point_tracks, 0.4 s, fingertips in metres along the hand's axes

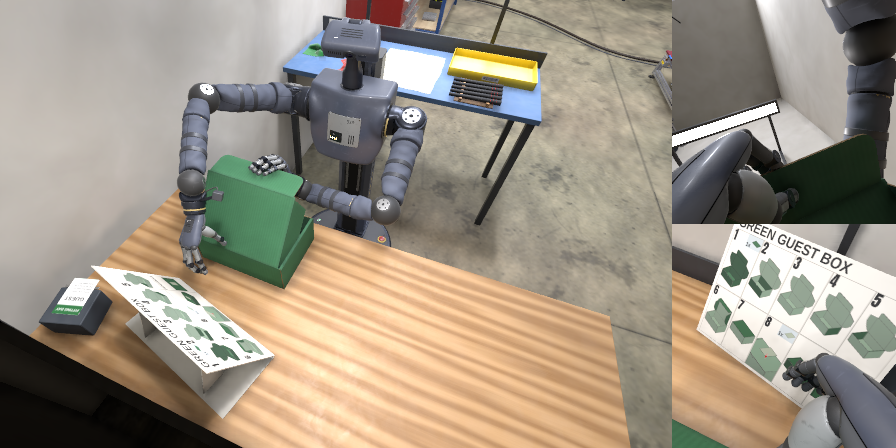R -364 95 987, 32 67 67, -38 74 -56, 90, tips 15 -5 124, 21 100 126, 4 99 125, -13 100 121, -28 98 106. L -249 -164 1010, -70 27 -66, -14 86 50, 0, tips 16 -38 123, 22 -52 125, 4 -49 123, -13 -47 121, -27 -48 108. Base. Camera 962, 2 -65 -76
0: (187.3, 228.3, 0.906)
1: (222.7, 240.8, 1.018)
2: (201.1, 270.1, 0.956)
3 thumb: (0.015, -0.005, 0.124)
4 index: (0.021, 0.100, 0.126)
5 middle: (0.004, 0.099, 0.125)
6 ring: (-0.013, 0.100, 0.121)
7 little: (-0.028, 0.098, 0.106)
10: (284.6, 163.1, 1.089)
11: (252.8, 172.1, 1.015)
12: (252.9, 165.9, 1.005)
13 thumb: (0.016, -0.038, 0.123)
14 index: (0.022, -0.052, 0.125)
15 middle: (0.004, -0.049, 0.123)
16 ring: (-0.013, -0.047, 0.121)
17 little: (-0.027, -0.048, 0.108)
base: (0.000, 0.000, 0.000)

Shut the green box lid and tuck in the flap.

0: (188.8, 229.5, 0.913)
1: (224.1, 241.2, 1.026)
2: (201.6, 271.9, 0.961)
3 thumb: (0.011, -0.012, 0.122)
7 little: (-0.028, 0.099, 0.105)
10: (284.2, 165.2, 1.092)
11: (252.6, 173.4, 1.016)
12: (252.8, 167.2, 1.007)
13 thumb: (0.014, -0.064, 0.111)
14 index: (0.020, -0.039, 0.119)
15 middle: (0.005, -0.043, 0.120)
16 ring: (-0.013, -0.045, 0.120)
17 little: (-0.026, -0.046, 0.108)
